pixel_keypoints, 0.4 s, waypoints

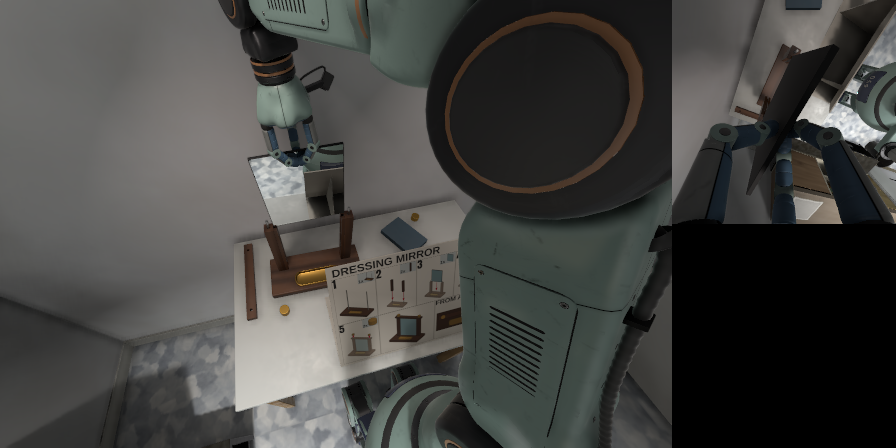R -74 -124 495, 10 62 78, 16 76 -63, 0, tips 0 -14 143, 5 2 143, -4 2 143. Base. Camera 758, 0 -60 -80

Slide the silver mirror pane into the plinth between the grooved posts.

R445310500460391519462416480t500524484i468483467m530483468 B499500500
